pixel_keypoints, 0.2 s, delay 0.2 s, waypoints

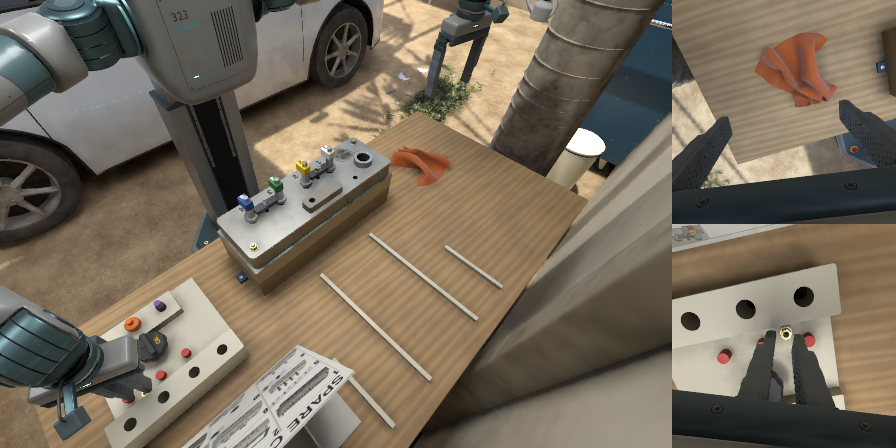R -365 301 575, -2 61 79, -92 31 -25, 20. L 308 -383 859, -1 61 79, -83 43 -35, 128. Base. Camera 1482, 1 -61 -79

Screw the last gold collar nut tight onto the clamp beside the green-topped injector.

R269726538316740531294753532 L625220501591302501629280501 B500500500
